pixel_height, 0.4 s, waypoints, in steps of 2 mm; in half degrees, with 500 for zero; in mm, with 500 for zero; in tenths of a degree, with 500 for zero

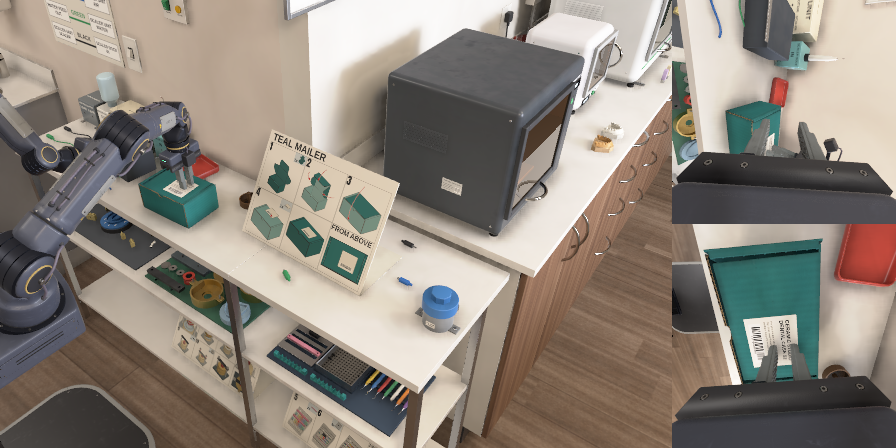R -440 979 1448, 2 100 3, 57 -4 82, 18. L -630 898 1443, 50 47 73, 27 -88 39, 40. Base. Camera 1937, 0 62 79, 100 1 0

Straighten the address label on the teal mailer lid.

R177156521501500500539 L113159519500500500500 B500500500
